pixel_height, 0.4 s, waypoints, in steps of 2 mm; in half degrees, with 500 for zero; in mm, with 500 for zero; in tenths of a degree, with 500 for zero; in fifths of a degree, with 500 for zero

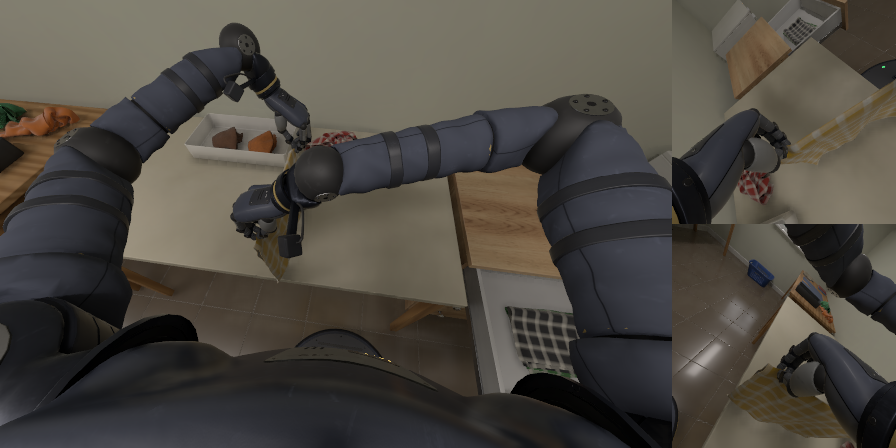R -154 398 222, -15 99 3, -98 -15 14, 0, tips 15 48 121, 19 59 125, 4 55 124, -13 52 122, -27 54 110. L -116 396 490, -16 99 2, -98 -17 14, 0, tips 11 -51 120, 18 -60 126, 3 -58 125, -13 -52 122, -27 -54 109. Base. Head 8 58. Camera 1460, 0 85 53, 100 0 0

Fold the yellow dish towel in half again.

R255232540500500501500t505528483i501478490m501491496r500500500l500500500 L290140541500500501500t509476485i502523490m501512495r500500500l500500500 B500500500
